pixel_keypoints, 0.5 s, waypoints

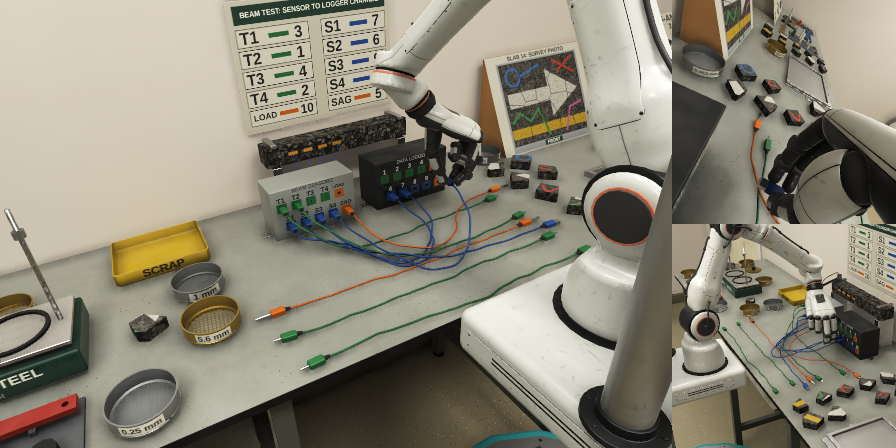R 265 -111 1053, 9 85 51, 98 -18 12, 9, tips 21 51 176, 34 81 177, 8 81 178, -15 61 79, -31 59 72. Base. Camera 539, -9 -87 -49

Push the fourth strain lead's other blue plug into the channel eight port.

R594377551589448548596445550t503529489i497487495m499486493r500500500l501500500 B500500500
